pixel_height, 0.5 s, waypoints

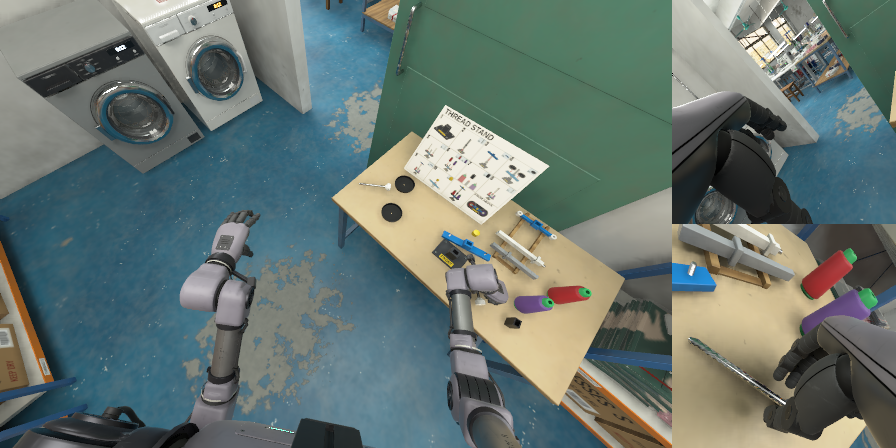R 532 857 98, -1 99 -14, 100 0 -6, 27, tips 15 26 125, 22 68 126, 5 69 125, -11 40 66, -27 37 59. L -248 619 233, 1 90 43, -10 43 -90, 96, tips 15 12 123, 26 -105 124, 5 -106 125, -16 -106 122, -40 -102 103. Base. Head 9 67. Camera 889, 0 92 40, 100 0 0

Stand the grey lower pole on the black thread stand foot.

R477291018500500500493t500504499i500495500m500495500r500500501l500501500 L251234269t500500500i500500500m500500500 B500500500
